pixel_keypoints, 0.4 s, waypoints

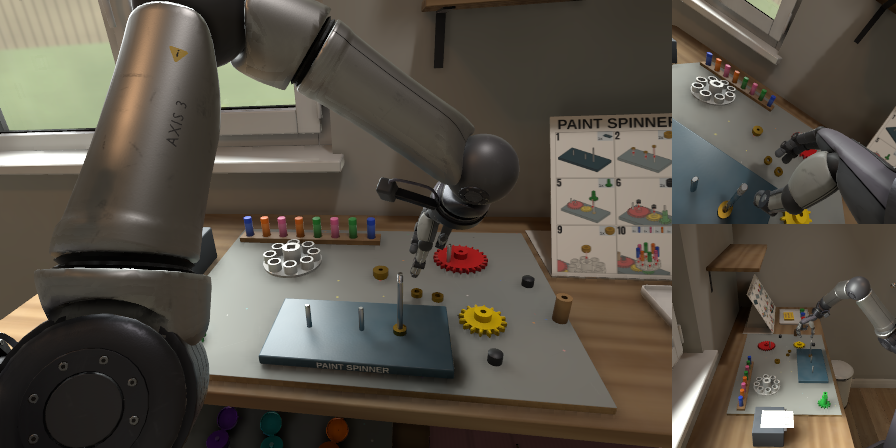R 117 46 577, -23 84 49, 25 -44 86, 44, tips 13 6 104, 20 62 105, 5 65 105, -8 34 55. Base. Camera 435, -6 -90 -43

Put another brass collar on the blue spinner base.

R589460662583575650584550624t500508500i500498500m500496500r500500501
